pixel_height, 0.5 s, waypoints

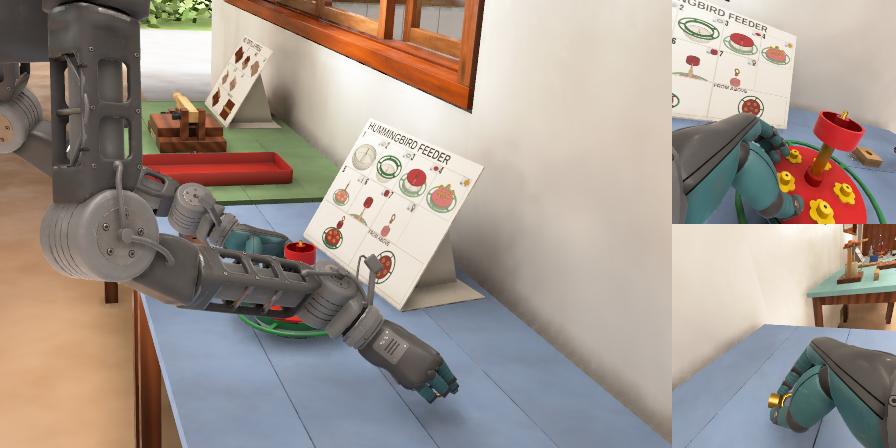R 193 592 1065, 60 70 39, 55 -1 -84, 7, tips 15 28 124, 16 58 126, 6 44 67, -10 41 60. L -54 585 1380, 45 63 -64, -86 10 -50, 52, tips 16 -13 124, 24 -80 125, 6 -80 125, -10 -40 66. Base. Camera 640, 2 32 95, 100 -6 0

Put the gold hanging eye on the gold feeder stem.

R437373057488491497493t500505499i500496499m500500500r500500500 L280289043500500502506t492505500i500500500m497498502r500500500 B500500500
